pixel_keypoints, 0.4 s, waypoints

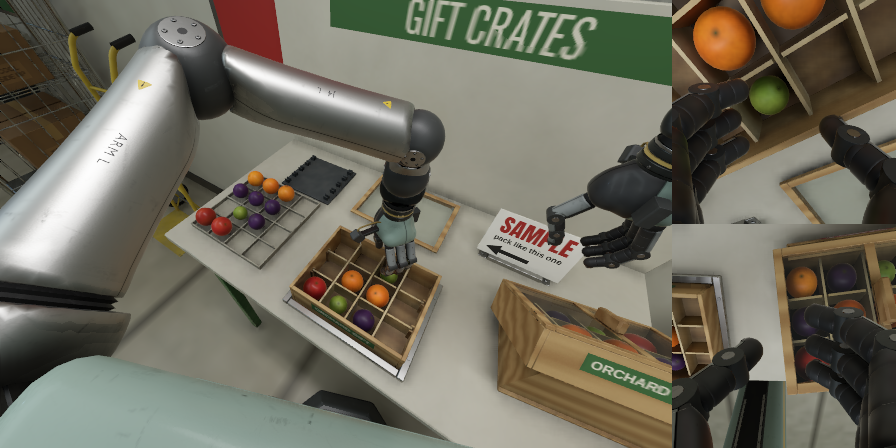R 380 31 406, 0 65 76, 89 34 -29, 30, tips 0 -24 144, 23 23 146, 0 23 146, -23 23 146. L 117 71 595, 1 66 75, -36 -70 62, 56, tips 0 35 144, 23 -32 146, 0 -38 147, -23 -33 146. Base. Camera 609, 0 -64 -77

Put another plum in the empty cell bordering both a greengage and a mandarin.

R803440502716518503756536499t500500500i500500500m500500500r500500500 L498447593494483580505518581t500504500i500496500m500501500r500496500 B500500500
